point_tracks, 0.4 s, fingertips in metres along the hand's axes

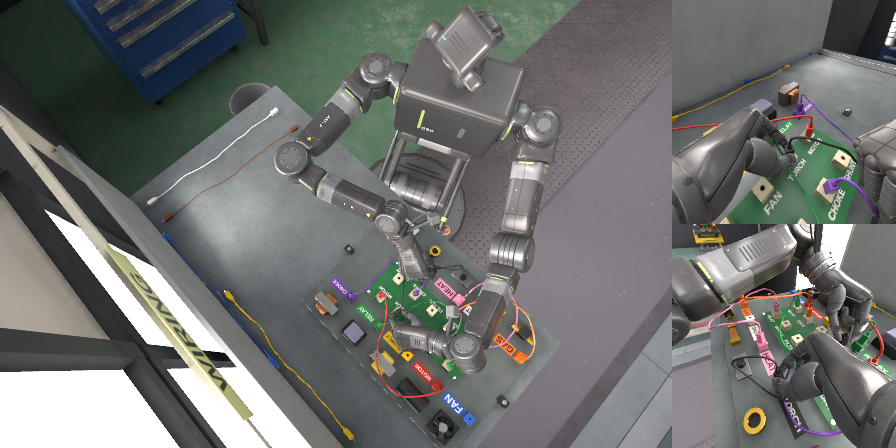R 271 132 1126, 59 28 76, 1 94 -35, 2, tips 16 34 124, 16 57 126, 7 45 64, -10 42 57, -22 41 51. L 170 244 1082, -14 -29 95, 98 -19 9, 2, tips 16 -33 124, 16 -56 125, 7 -45 63, -10 -42 57, -22 -41 51. Base. Camera 1169, -1 -33 -94
0: (412.3, 261.0, 1.035)
1: (430.7, 266.0, 1.130)
2: (431.4, 273.6, 1.122)
3 thumb: (0.016, 0.034, 0.124)
4 index: (0.016, 0.057, 0.126)
5 middle: (0.007, 0.045, 0.064)
6 ring: (-0.010, 0.042, 0.057)
7 little: (-0.022, 0.041, 0.051)
10: (412.0, 338.2, 0.968)
11: (401.6, 312.3, 1.083)
12: (393.7, 314.0, 1.081)
13 thumb: (0.016, -0.033, 0.124)
14 index: (0.016, -0.056, 0.125)
15 middle: (0.007, -0.045, 0.063)
16 ring: (-0.010, -0.042, 0.057)
17 little: (-0.022, -0.041, 0.051)
base: (0.000, 0.000, 0.000)

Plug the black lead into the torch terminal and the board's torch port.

0: (413.6, 261.2, 1.032)
1: (430.7, 264.5, 1.131)
2: (431.8, 275.3, 1.120)
3 thumb: (0.014, 0.029, 0.124)
4 index: (0.015, 0.066, 0.126)
5 middle: (0.007, 0.044, 0.071)
6 ring: (-0.010, 0.041, 0.065)
7 little: (-0.021, 0.039, 0.059)
10: (411.7, 337.2, 0.967)
11: (403.3, 311.8, 1.082)
12: (392.0, 314.2, 1.080)
13 thumb: (0.015, -0.029, 0.124)
14 index: (0.015, -0.065, 0.125)
15 middle: (0.006, -0.044, 0.073)
16 ring: (-0.010, -0.040, 0.065)
17 little: (-0.021, -0.039, 0.059)
